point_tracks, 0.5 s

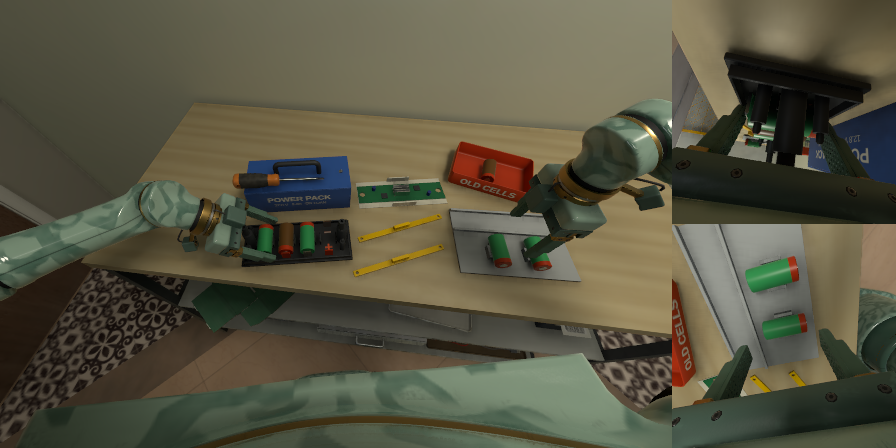R 355 13 486, 0 53 85, -8 84 -53, 79. L -143 31 564, 73 31 61, -7 -85 52, 82. Base. Camera 522, 0 -54 -84
0: (574.7, 188.7, 0.384)
1: (517.0, 208.7, 0.512)
2: (533.6, 254.0, 0.460)
10: (212.9, 219.7, 0.491)
11: (270.4, 217.3, 0.591)
12: (267.6, 258.9, 0.538)
base: (0.000, 0.000, 0.000)

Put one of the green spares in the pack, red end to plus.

0: (544.4, 207.9, 0.431)
1: (498.7, 222.5, 0.558)
2: (511.7, 264.9, 0.505)
10: (216.8, 224.1, 0.505)
11: (271.4, 222.6, 0.607)
12: (268.6, 263.1, 0.552)
